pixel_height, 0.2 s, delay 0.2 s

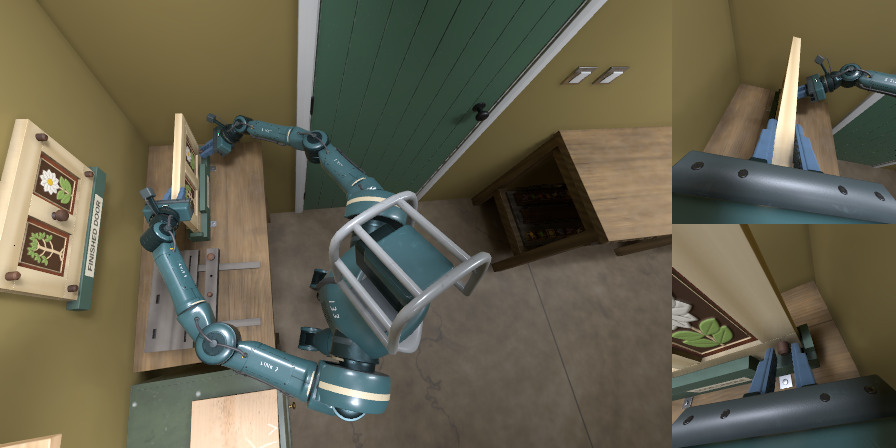R -369 1051 657, -78 58 -21, -14 17 98, 22. L -364 873 399, -11 53 84, 99 0 13, 22. Base. Camera 1132, 12 93 34, 99 -13 0

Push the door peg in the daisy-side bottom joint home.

R208151079500500500500 L176191258500499500488
